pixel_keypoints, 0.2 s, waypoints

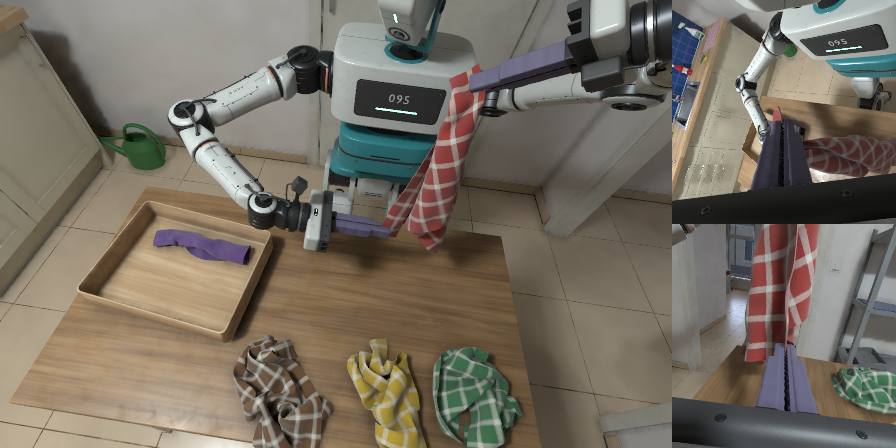R 103 13 733, 98 16 13, -5 80 -59, 2. L 209 -202 491, -70 1 72, 71 13 69, 2. Base. Camera 800, 6 -59 -80

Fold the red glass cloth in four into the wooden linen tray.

R491494497545502496546512501 L744245500646295496641287503 B500500500
